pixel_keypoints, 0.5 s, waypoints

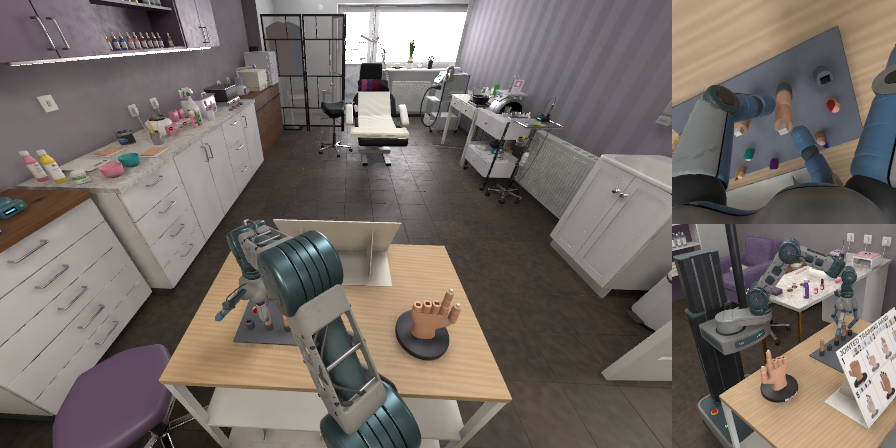R -210 253 754, 0 81 59, -29 -56 78, 31, tips 0 -25 157, 124 0 139, 0 25 157, -124 0 138. Base. Camera 753, 0 -81 -59

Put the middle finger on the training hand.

R421585499429633508428618491t500506500i500500500m500494500r500500500 B500500500
